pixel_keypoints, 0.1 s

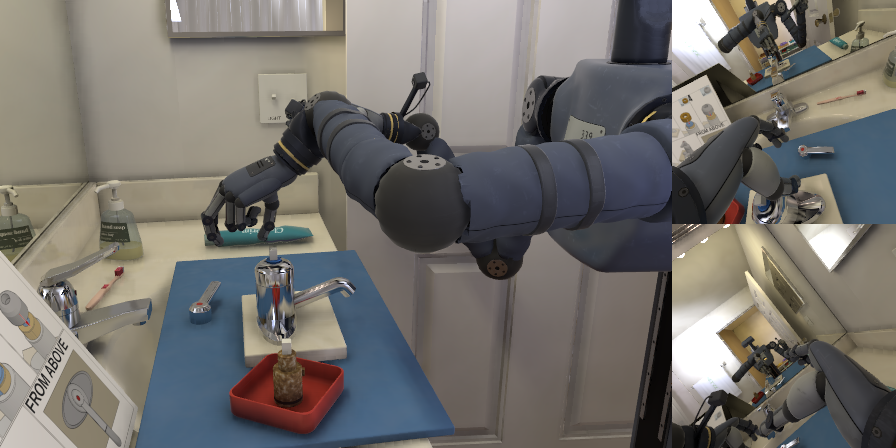R -31 -181 1094, -60 30 -74, -77 -46 44, 96, tips 15 -12 123, 21 106 124, 4 106 125, -13 107 122, -28 104 102. L -143 15 933, -16 87 47, 93 -3 37, 54, tips 15 -14 124, 24 -83 126, 6 -82 125, -10 -40 66, -22 -39 59. Base. Camera 453, -1 -95 -31

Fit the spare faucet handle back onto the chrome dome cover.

R520330500507366500458329500 L396405532418516515367517519t500503500i500501499m500499500r499500500l500500500 B500500500
